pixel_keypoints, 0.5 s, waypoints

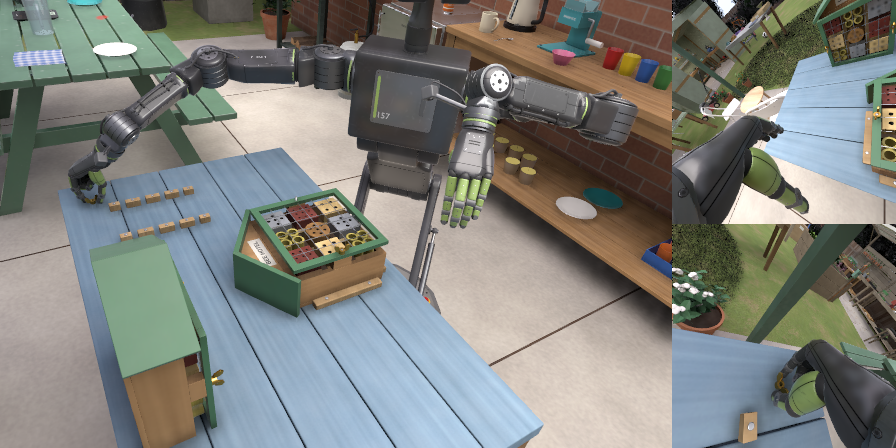R -632 -66 1268, -8 80 59, -100 -5 -7, 11, tips 15 28 124, 15 65 125, 7 44 75, -10 41 66, -22 39 59. L 218 -42 928, -8 80 60, 27 -56 78, 96, tips 15 12 123, 21 -106 124, 4 -106 125, -13 -107 122, -28 -104 102. Base. Camera 771, 8 -80 -60

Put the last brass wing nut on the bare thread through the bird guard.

R246401501261462500253461501t500508500i501491500m500500500r500500500l500500499 L628382500616443500610491500 B500500500
